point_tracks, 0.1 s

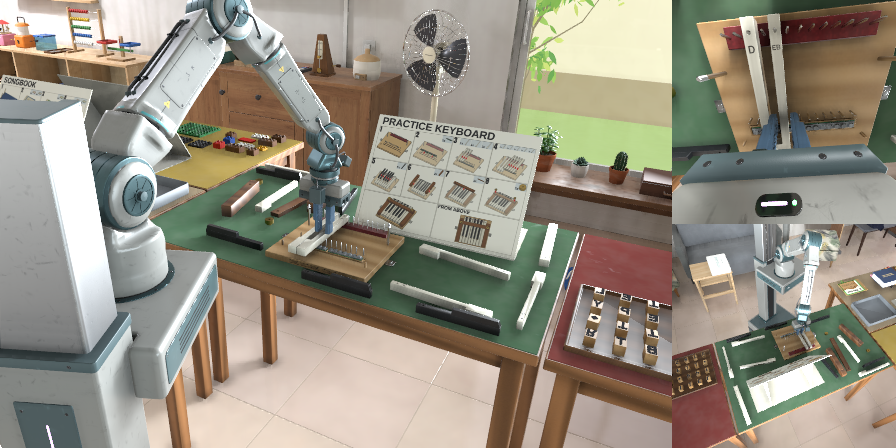R -29 8 1362, -2 91 42, 88 22 -41, 18. Base. Camera 1431, 2 -90 -43
0: (323.6, 179.2, 1.311)
1: (315.9, 224.4, 1.370)
2: (329.7, 227.9, 1.354)
base: (0.000, 0.000, 0.000)

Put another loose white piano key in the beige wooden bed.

0: (323.8, 164.5, 1.295)
1: (316.0, 210.8, 1.354)
2: (330.0, 214.2, 1.338)
